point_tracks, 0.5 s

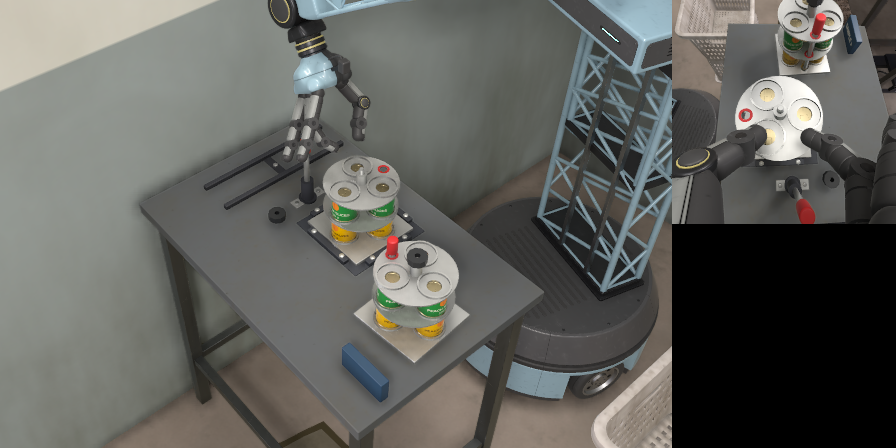R 16 -175 1695, 34 91 23, -81 41 -41, 38, tips 0 -32 175, 30 116 164, 0 29 178, -30 119 162. Base. Camera 1324, 0 -69 -72
0: (322.5, 79.4, 1.667)
1: (354.6, 130.8, 1.707)
2: (331.3, 141.3, 1.683)
3: (0.000, -0.032, 0.175)
4: (0.030, 0.116, 0.164)
5: (0.000, 0.029, 0.178)
6: (-0.030, 0.119, 0.162)
base: (0.000, 0.000, 0.000)

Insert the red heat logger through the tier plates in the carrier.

0: (319.9, 59.5, 1.730)
1: (334.4, 118.1, 1.737)
2: (306.2, 118.2, 1.736)
3: (0.000, -0.033, 0.175)
4: (0.030, 0.124, 0.158)
5: (0.000, 0.030, 0.178)
6: (-0.030, 0.125, 0.157)
